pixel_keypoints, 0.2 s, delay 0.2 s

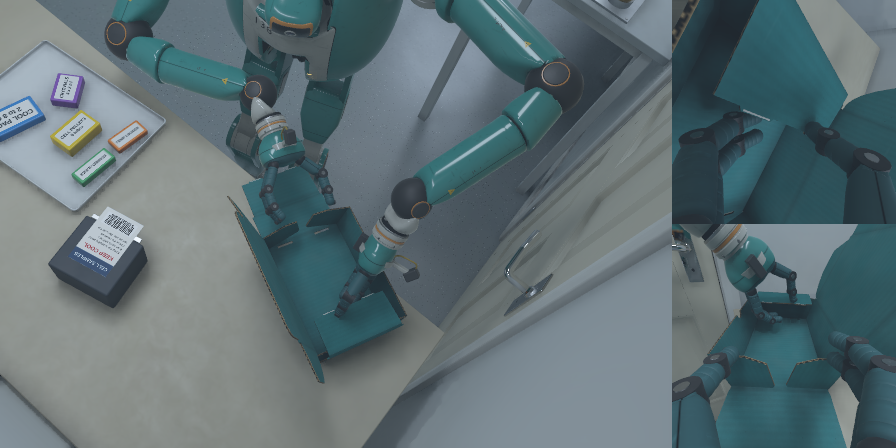R -62 -34 1142, 37 92 -9, -86 30 -42, 92, tips 0 -56 147, 12 53 147, -12 53 147. L 18 143 1106, -47 79 40, -29 29 -91, 43, tips 0 30 145, 12 -29 147, -12 -29 146. Base. Camera 1963, 17 -42 -89

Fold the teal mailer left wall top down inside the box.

R449399494499473494444500492t500500499i500503500m500503500 L541540500504625503513606498t500498500i500500500m500500501 B500500500
